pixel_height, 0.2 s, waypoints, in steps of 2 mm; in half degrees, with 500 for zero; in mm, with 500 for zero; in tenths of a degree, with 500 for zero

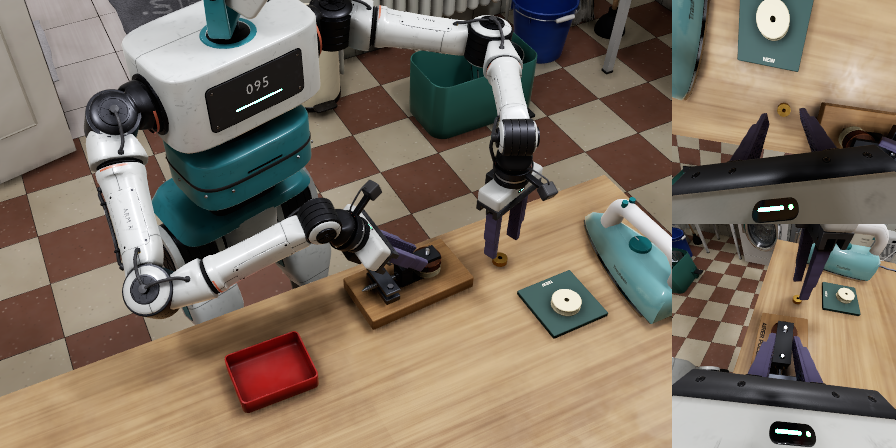R 95 1134 1032, 63 71 31, 45 0 -90, 31. L 269 1156 1084, 0 100 0, -72 0 -69, 58. Base. Camera 2078, -3 71 70, 100 4 0

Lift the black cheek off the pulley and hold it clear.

R413256471500500500469 L501241461500541500500
